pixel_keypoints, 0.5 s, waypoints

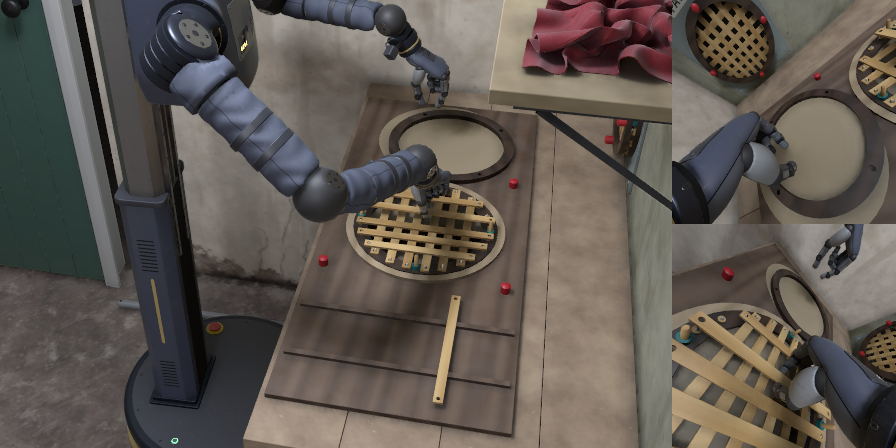R 196 -31 1984, 14 78 60, 22 -62 75, 5, tips 15 33 124, 16 61 125, 7 45 63, -10 43 57, -21 40 52. L 225 -292 2186, 1 77 64, -98 -13 17, 12, tips 15 -28 124, 15 -66 126, 6 -44 74, -10 -40 66, -21 -39 60. Base. Camera 1285, -1 -77 -63

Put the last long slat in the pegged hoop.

R583418503588489504590482501t501511497i501490497m500500500r500499499l500501500 L595250500584316500600318500t500500500i500500500m500500500r500500499l501500499 B500500500
